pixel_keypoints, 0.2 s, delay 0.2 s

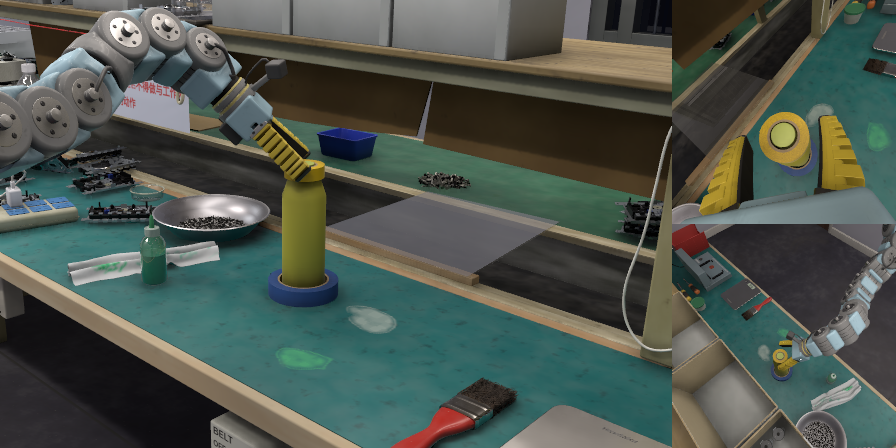R -50 -89 1242, 70 66 25, 4 32 -95, 79. Base. Camera 524, 2 -95 -32

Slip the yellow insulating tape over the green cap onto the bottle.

R401315496458385501458411491 B500500500
